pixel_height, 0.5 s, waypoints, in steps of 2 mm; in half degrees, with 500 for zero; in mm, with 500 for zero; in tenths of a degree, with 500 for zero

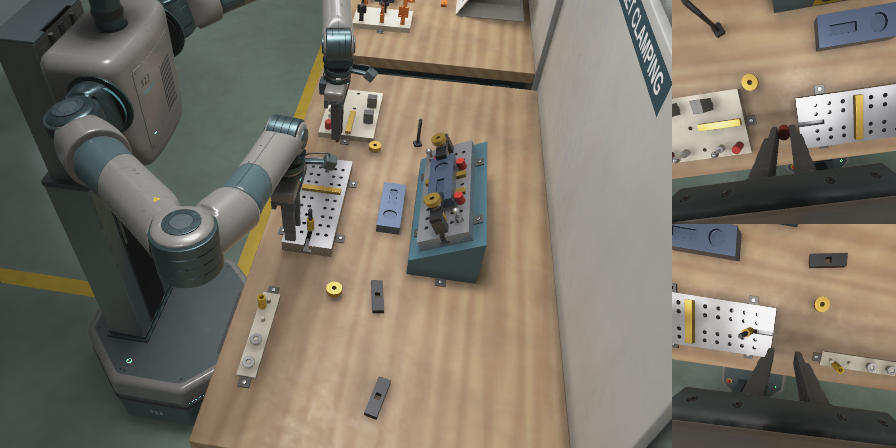R -88 969 917, 1 100 0, -17 1 -99, 35. L 11 988 1288, 0 100 1, -18 1 -98, 20. Base. Camera 1936, 1 72 69, 100 -1 0

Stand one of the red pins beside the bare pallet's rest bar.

R263276469500500501500 L338162470499500500481 B500500500
